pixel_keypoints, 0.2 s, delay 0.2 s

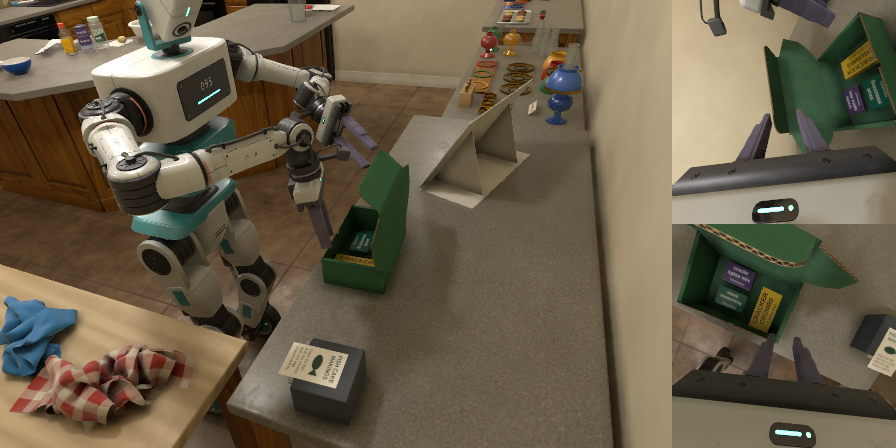R -22 30 1023, 23 80 56, -7 58 -81, 34. L 79 -171 1104, 61 68 -41, -28 67 68, 47. Base. Camera 781, -7 -81 -59

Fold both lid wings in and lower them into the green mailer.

R482422421491482436505499432 L518311468531383512549366519 B500500500
